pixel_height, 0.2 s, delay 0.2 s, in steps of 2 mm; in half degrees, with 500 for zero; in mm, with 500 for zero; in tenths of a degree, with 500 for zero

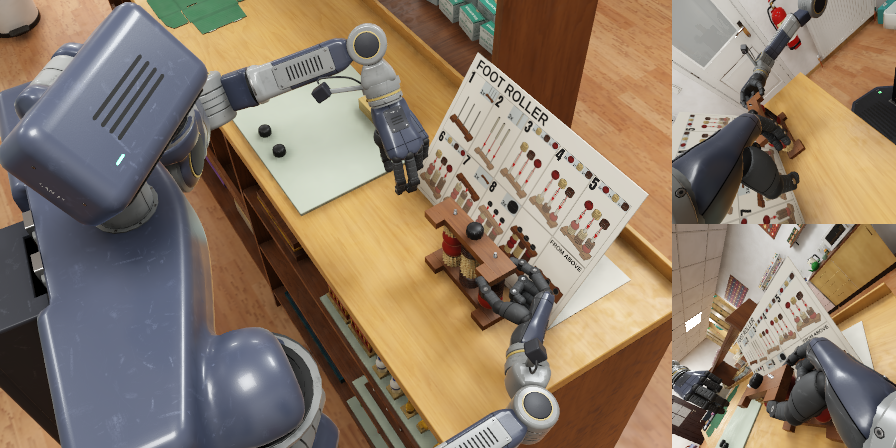R 169 976 660, -52 0 85, 85 0 52, 33, tips 15 13 124, 15 77 125, 6 45 63, -10 43 56, -22 42 51. L 13 946 858, 0 100 0, -42 0 91, 41, tips 15 -19 124, 24 -75 125, 6 -75 125, -10 -40 66, -21 -39 60. Base. Camera 1972, -8 78 62, 100 10 0

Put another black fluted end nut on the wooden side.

R499272498500500500485t500532493i504471492m500500500r500500500l500500500 L348155499500465501499t500500500i500500500m500500500r500500500l500500500 B500500500
